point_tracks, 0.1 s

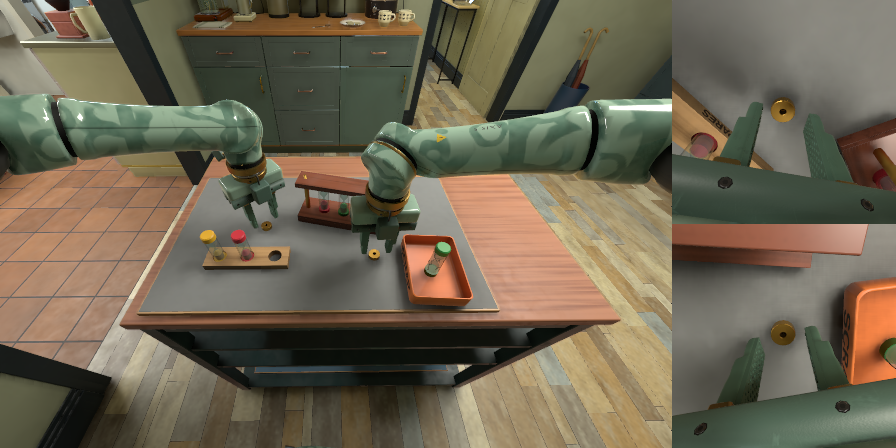R 82 45 501, 0 67 75, 100 -4 4, 39. L -162 -16 556, 0 67 74, 78 -47 42, 40. Camera 1234, 0 -67 -75
0: (384.1, 202.3, 0.411)
1: (360.9, 246.0, 0.500)
2: (389.7, 244.7, 0.502)
10: (249.1, 172.1, 0.467)
11: (274.5, 209.9, 0.569)
12: (250.8, 222.0, 0.544)

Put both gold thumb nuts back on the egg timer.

0: (383.9, 203.4, 0.413)
1: (360.8, 246.6, 0.502)
2: (389.5, 245.4, 0.504)
10: (249.4, 173.4, 0.469)
11: (274.7, 210.9, 0.571)
12: (251.1, 223.0, 0.546)
